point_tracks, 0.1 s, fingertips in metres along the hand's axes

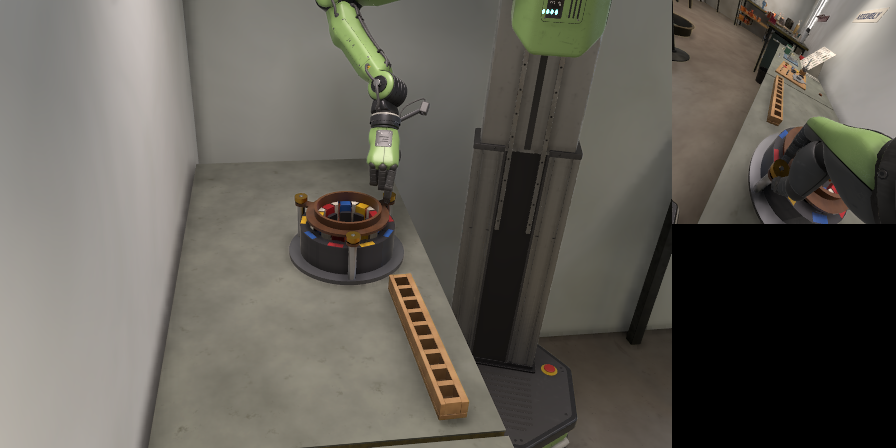R 111 -65 1339, 1 87 50, -15 49 -86, 11, tips 16 30 124, 15 67 125, 6 45 63, -10 43 55. Base. Camera 725, 2 -86 -50
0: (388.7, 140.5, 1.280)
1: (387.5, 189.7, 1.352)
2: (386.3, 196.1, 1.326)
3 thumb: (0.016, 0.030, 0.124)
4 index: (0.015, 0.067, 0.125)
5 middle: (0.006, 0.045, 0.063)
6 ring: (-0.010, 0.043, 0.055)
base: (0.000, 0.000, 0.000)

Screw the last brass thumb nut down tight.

0: (389.1, 140.5, 1.280)
1: (387.9, 189.6, 1.353)
2: (386.7, 196.2, 1.326)
3 thumb: (0.016, 0.029, 0.124)
4 index: (0.015, 0.068, 0.125)
